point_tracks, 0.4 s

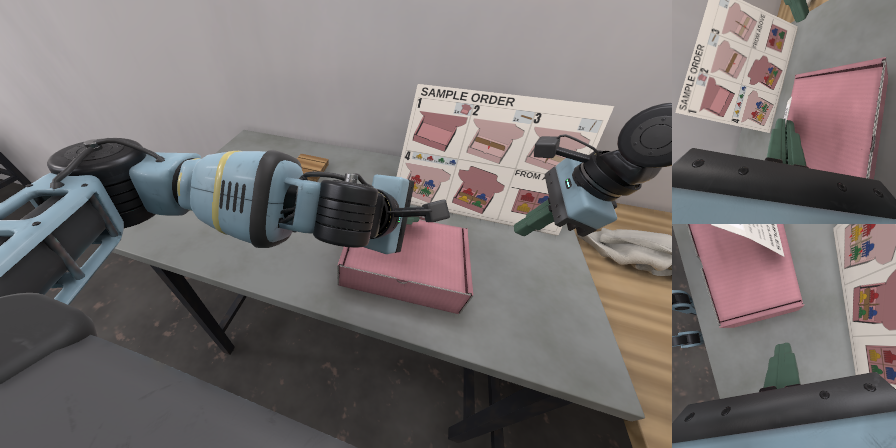R 333 6 480, -24 52 82, 30 -76 57, 0. L 138 -16 489, 61 -1 79, -16 98 14, 0. Base. Head 19 46. Camera 1339, 0 -70 -72
0: (591.9, 183.1, 0.382)
1: (523.5, 230.9, 0.474)
2: (522.5, 222.2, 0.486)
10: (379.3, 213.0, 0.394)
11: (410.1, 219.7, 0.490)
12: (412.4, 208.7, 0.487)
base: (0.000, 0.000, 0.000)
head: (0.329, 0.801)

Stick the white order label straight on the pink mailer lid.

0: (591.8, 183.2, 0.382)
1: (523.5, 230.9, 0.474)
2: (522.5, 222.2, 0.486)
10: (375.5, 237.2, 0.405)
11: (405.9, 239.1, 0.502)
12: (408.1, 228.6, 0.499)
